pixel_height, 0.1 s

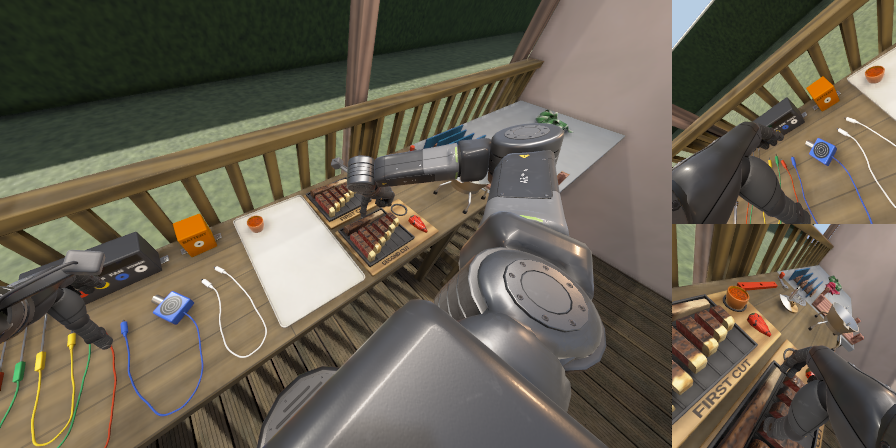R 134 522 525, 0 100 0, 71 0 70, 67, tips 15 6 124, 24 87 125, 6 87 125, -10 40 66, -21 39 60. L -374 377 131, 0 100 0, 65 0 -76, 96, tips 15 12 123, 21 -106 124, 4 -106 125, -13 -107 122, -28 -104 102. Base. Head -41 47. Camera 612, 2 76 65, 100 -3 0

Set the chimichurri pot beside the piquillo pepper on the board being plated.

R351208091500493500499t500500500i500500500m500500500r500500500l501500499 L097310235500500500500t500500500 B500500500 E501500
